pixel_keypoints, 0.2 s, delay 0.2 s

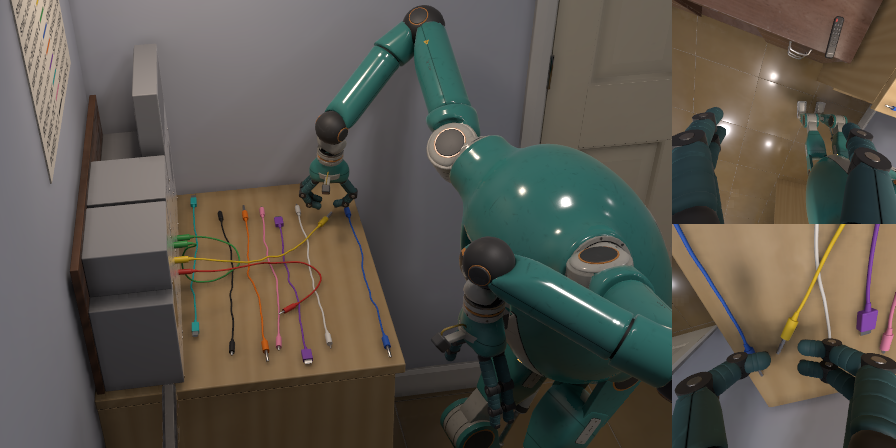R -20 -43 2224, -5 71 70, -100 -7 1, 26, tips 0 -22 129, 12 21 131, -12 21 130. L 213 244 1449, 1 81 58, -42 -53 74, 126, tips 0 75 145, 12 -74 147, -12 -74 147. Base. Camera 1305, -1 -81 -58

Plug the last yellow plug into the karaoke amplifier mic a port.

R492417500498475500482472501t500500500i500500500m500500500 L644648500 B500500500
